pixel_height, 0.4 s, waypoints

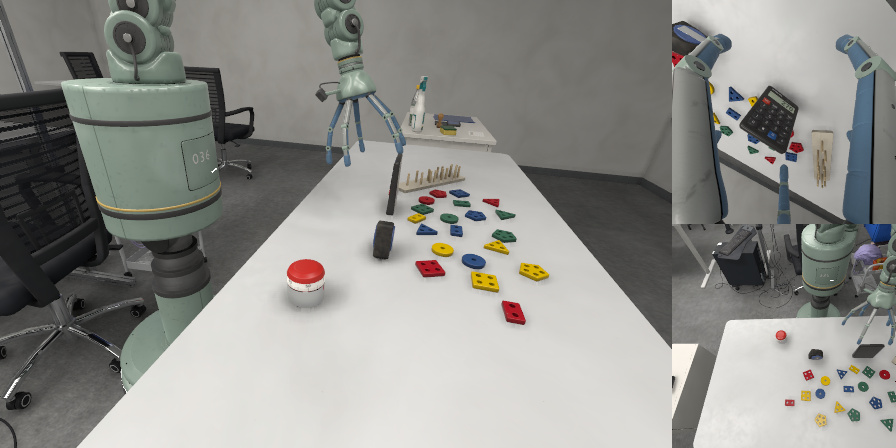R 91 217 836, 26 95 -14, 52 -2 85, 182, tips 0 -106 188, 100 -32 189, 62 85 189, -62 85 189, -100 -32 189. Camera 365, 2 45 89, 100 -4 0

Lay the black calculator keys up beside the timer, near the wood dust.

R368156137508500498500t500495496i506498496m504505496r497505496l494498496
